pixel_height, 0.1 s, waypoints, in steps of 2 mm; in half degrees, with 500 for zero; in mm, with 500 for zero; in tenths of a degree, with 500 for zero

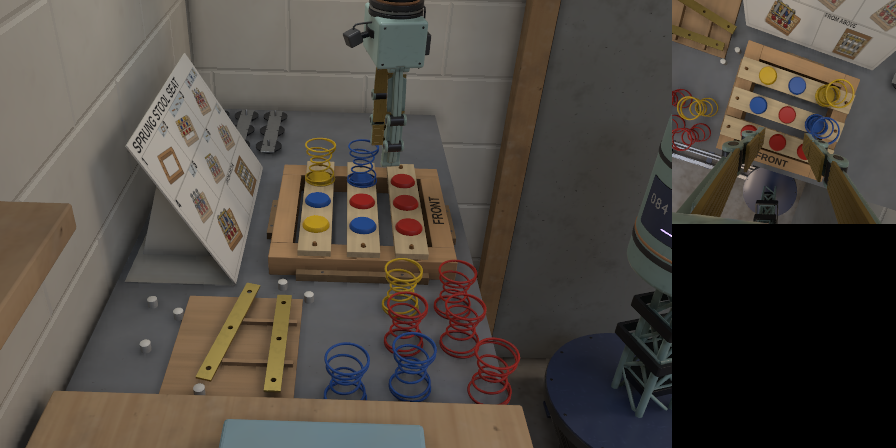R 104 545 1105, -1 100 1, -17 -1 99, 75. Base. Camera 1575, 1 55 84, 100 -2 0

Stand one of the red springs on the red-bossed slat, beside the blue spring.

R427185512499460499500 B500500500
